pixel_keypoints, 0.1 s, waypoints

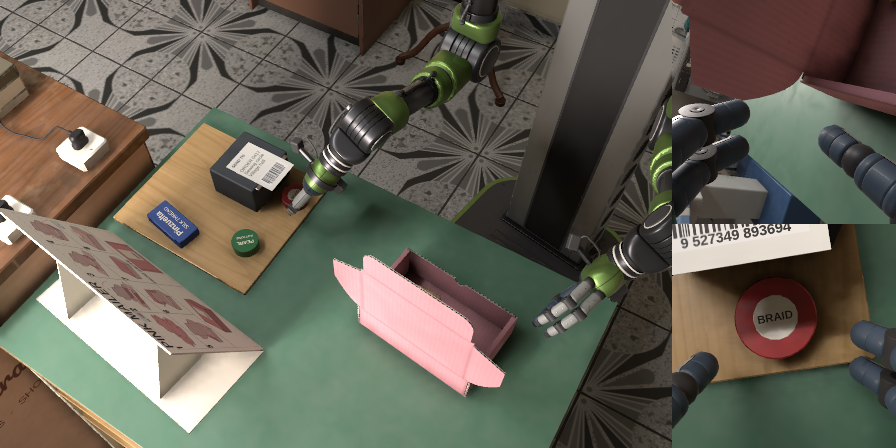R -58 -61 1407, -32 28 91, 59 -69 42, 77, tips 0 -48 145, 12 46 147, -12 46 147. L 336 156 1129, -78 63 7, 10 2 100, 40, tips 0 29 145, 12 -28 147, -12 -28 147. Base. Camera 1989, -4 -55 -83

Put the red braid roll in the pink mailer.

R476428520445484518475434519t500500500i500500500m500501500 L766574500703640498710646502t500500501i500501500m500501500 B500500500
